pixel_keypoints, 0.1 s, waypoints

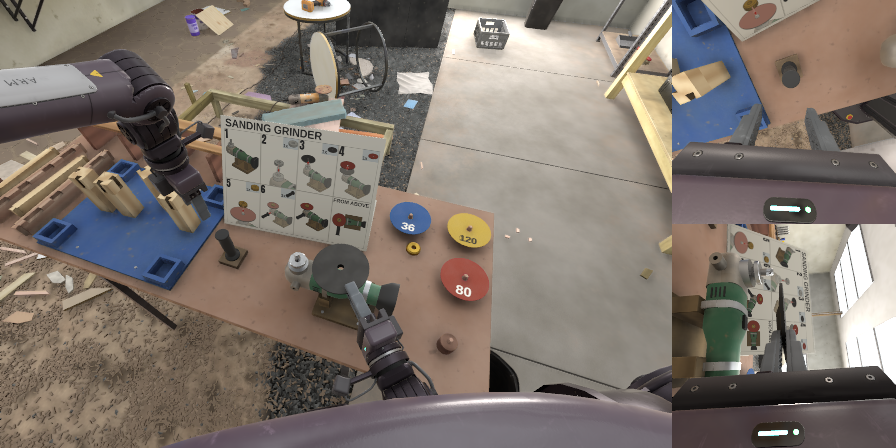R 30 128 577, -39 -71 58, -2 -63 -78, 5. L -302 -38 648, 0 60 80, 74 54 -40, 52. Base. Camera 723, 0 -60 -80

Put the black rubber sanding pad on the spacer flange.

R496653526473574521472567529 L336410500 B500500500
